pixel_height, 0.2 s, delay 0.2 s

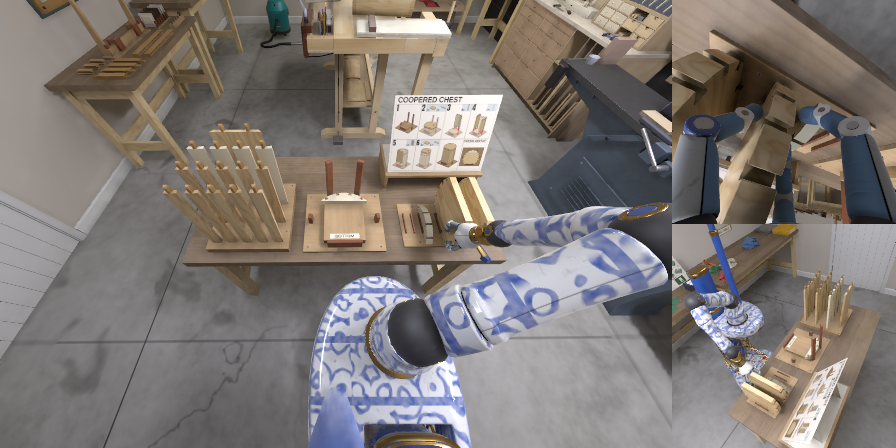R 446 752 412, 0 89 45, -100 0 0, 44, tips 0 -34 147, 23 13 147, -25 15 146. Base. Head 0 58. Camera 809, 0 85 53, 100 0 0

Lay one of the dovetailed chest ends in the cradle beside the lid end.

R452236057500500500491t500500500i493496500m506497500 B500500500
